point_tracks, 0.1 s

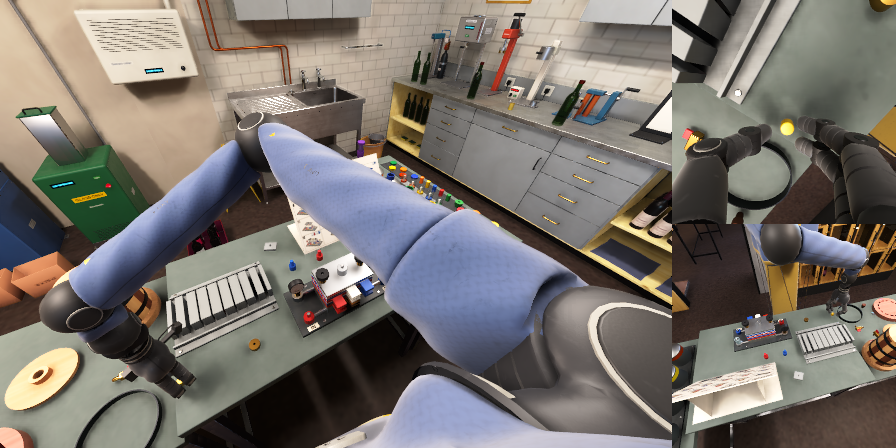R -423 403 648, 0 74 67, 86 34 -38, 31, tips 0 -28 177, 15 26 178, -15 26 178. Base. Camera 772, 0 -74 -67
0: (151.8, 358.9, 0.568)
1: (168.6, 370.4, 0.657)
2: (180.6, 381.5, 0.638)
3: (0.000, -0.028, 0.177)
4: (0.015, 0.026, 0.178)
5: (-0.015, 0.026, 0.178)
base: (0.000, 0.000, 0.000)

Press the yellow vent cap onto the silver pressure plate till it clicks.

0: (155.0, 360.7, 0.576)
1: (171.0, 371.7, 0.666)
2: (183.0, 382.8, 0.646)
3: (0.000, -0.027, 0.177)
4: (0.015, 0.027, 0.178)
